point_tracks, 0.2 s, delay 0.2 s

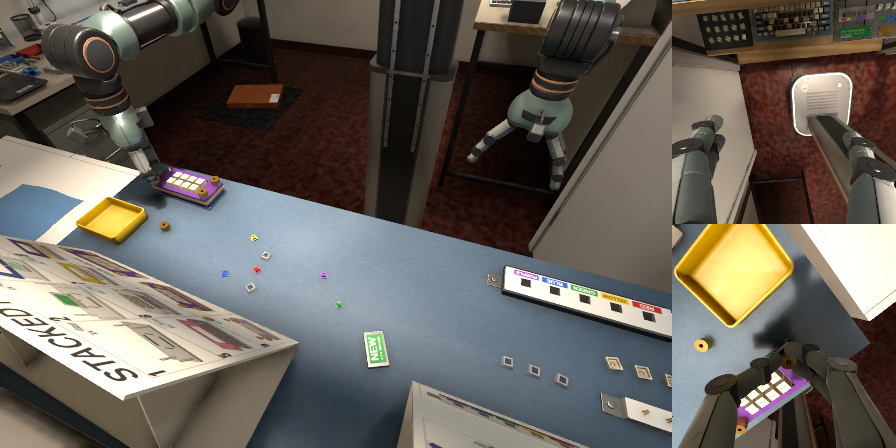R -366 -96 669, 3 67 75, -48 -64 60, 6, tips 0 -11 145, 12 9 147, -12 16 146. L 334 -108 630, 3 66 75, -87 -35 34, 126, tips 0 75 145, 12 -74 147, -12 -74 147. Base. Camera 471, -3 -67 -75
0: (120.5, 120.8, 0.579)
1: (152.2, 178.3, 0.661)
2: (150.1, 171.0, 0.676)
3: (0.000, -0.011, 0.145)
4: (0.012, 0.009, 0.147)
5: (-0.012, 0.016, 0.146)
10: (540.5, 106.9, 0.540)
11: (473.6, 154.7, 0.655)
12: (555.7, 177.6, 0.605)
13: (0.000, 0.075, 0.145)
14: (0.012, -0.074, 0.147)
15: (-0.012, -0.074, 0.147)
base: (0.000, 0.000, 0.000)

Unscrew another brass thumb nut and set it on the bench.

0: (121.8, 120.2, 0.580)
1: (155.5, 175.7, 0.666)
2: (149.0, 172.5, 0.673)
3: (0.000, 0.003, 0.138)
4: (0.012, -0.004, 0.141)
5: (-0.012, 0.005, 0.142)
10: (540.8, 106.9, 0.540)
11: (473.8, 154.7, 0.656)
12: (555.9, 177.6, 0.605)
